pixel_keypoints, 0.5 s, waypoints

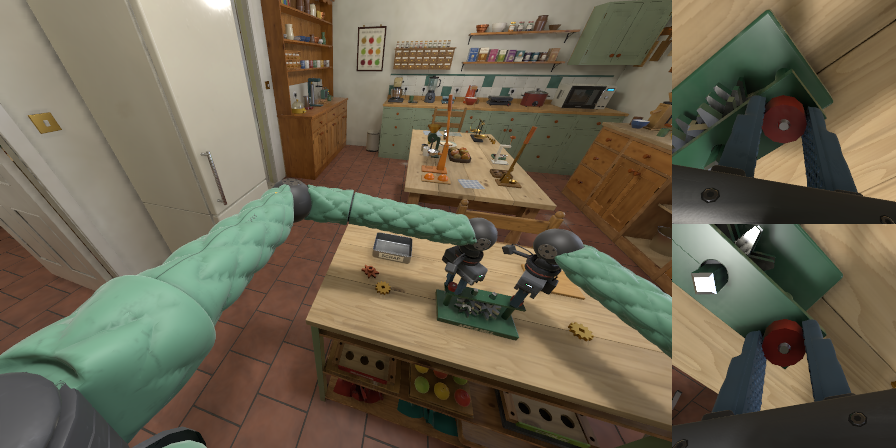R 541 224 680, 0 81 58, 76 -38 52, 28. L 373 196 722, 0 81 58, -39 -53 75, 28. Base. Camera 1500, -1 -81 -58

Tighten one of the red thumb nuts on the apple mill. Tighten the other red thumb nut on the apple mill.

R700570500679622488680600512 L628550501607582504626600497 B500500500
